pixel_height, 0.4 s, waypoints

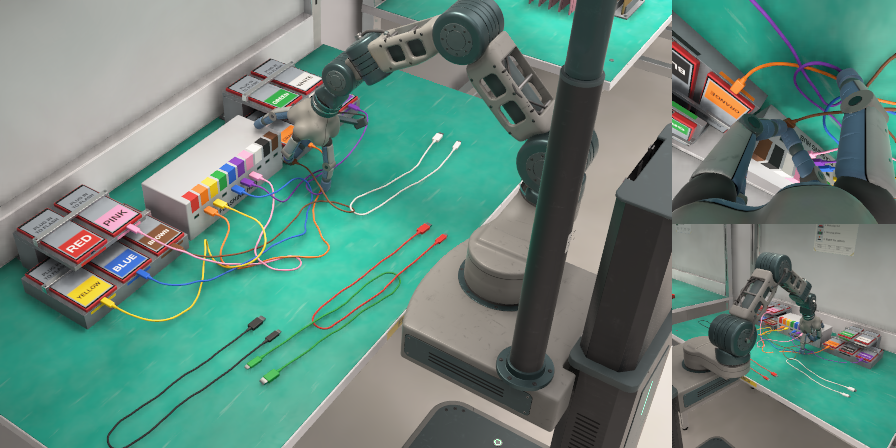R -94 1132 1575, -42 88 22, -55 -5 -83, 0, tips 0 -8 156, 96 0 156, 0 8 157, -96 0 156. Base. Camera 1201, 0 64 77, 100 0 0

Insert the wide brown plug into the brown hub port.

R284150070497498503500t500514492i501500500m500478485r500500500 B500500500
